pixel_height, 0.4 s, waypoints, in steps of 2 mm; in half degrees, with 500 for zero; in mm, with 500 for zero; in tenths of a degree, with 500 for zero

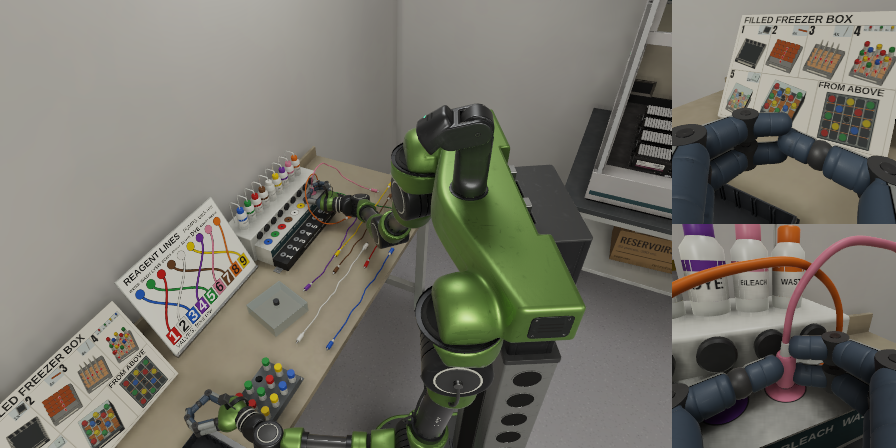R -190 1222 1591, -61 -1 79, 79 -11 61, 3, tips 0 -9 125, 12 11 131, -12 12 132. L -459 1168 633, -100 2 8, 8 7 99, 0, tips 0 5 128, 12 -4 131, -12 -4 131. Base. Camera 2121, -5 67 74, 100 7 0

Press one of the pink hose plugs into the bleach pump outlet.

R310189444498500499497t500516489i500482489m500481487 L186411476500500500500t500501500i500501500m500501500 B500500500
